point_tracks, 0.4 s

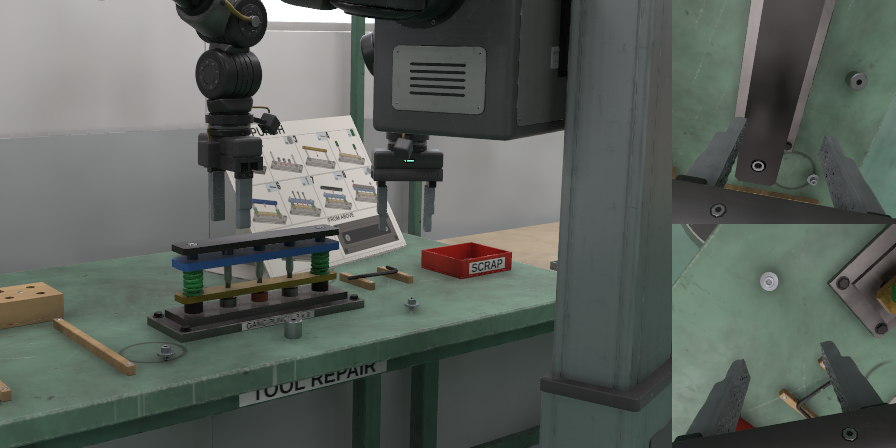R 113 0 1617, -2 98 19, -100 0 -8, 62. L -157 -11 1467, -1 98 18, 59 15 -79, 64. Base. Camera 1293, 1 -98 -19
0: (406.2, 149.5, 1.594)
1: (428.9, 222.8, 1.620)
2: (378.9, 222.7, 1.613)
10: (228.5, 134.3, 1.445)
11: (243.9, 219.6, 1.434)
12: (215.3, 211.2, 1.500)
base: (0.000, 0.000, 0.000)

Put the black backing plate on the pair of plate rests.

0: (402.7, 128.2, 1.616)
1: (420.7, 203.8, 1.611)
2: (382.5, 197.8, 1.667)
10: (256.7, 149.3, 1.496)
11: (272.0, 231.8, 1.486)
12: (243.1, 223.0, 1.552)
